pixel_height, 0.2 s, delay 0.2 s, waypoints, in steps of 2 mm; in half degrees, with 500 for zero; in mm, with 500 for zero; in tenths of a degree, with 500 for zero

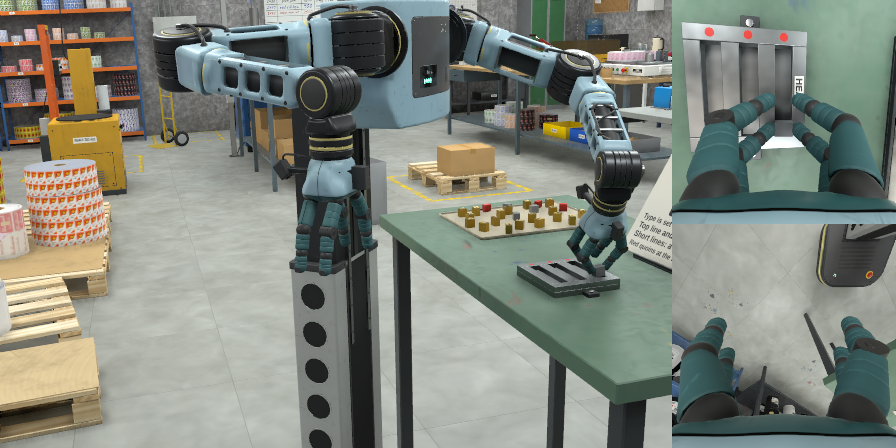R -13 299 999, 0 100 0, 46 0 89, 112, tips 19 -66 131, 19 66 131, -19 66 131, -19 -66 131. L 488 458 1399, -1 90 44, 96 -12 25, 15, tips 19 16 131, 19 -16 131, -19 -16 131, -19 16 131. Base. Camera 1369, -1 25 97, 100 4 0

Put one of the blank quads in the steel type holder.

R335250535500500500500t500500500i500500500m500500500r500500500 L594261454496500512501t500500500i500500500m500512497r500488495 B499500500
